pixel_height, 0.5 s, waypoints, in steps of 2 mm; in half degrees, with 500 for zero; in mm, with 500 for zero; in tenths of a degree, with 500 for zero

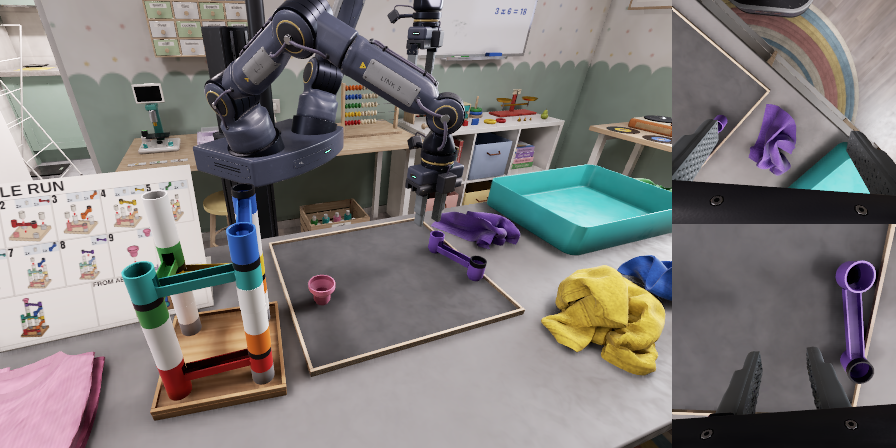R 205 363 661, 0 100 0, 89 0 45, 38. L 223 120 985, 0 100 0, 56 0 83, 110. Base. Camera 1298, 0 50 87, 100 -1 0

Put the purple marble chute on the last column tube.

R452229436500493499500 L419078589500500500500 B500500500
